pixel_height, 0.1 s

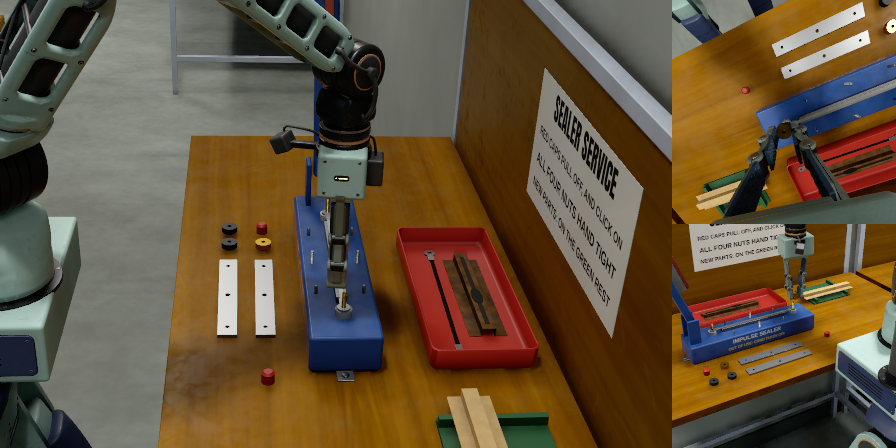R 30 668 1130, 0 100 0, 4 0 100, 23. Base. Camera 806, 2 47 88, 100 -4 0

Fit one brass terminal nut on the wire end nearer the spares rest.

R343267135500492499477
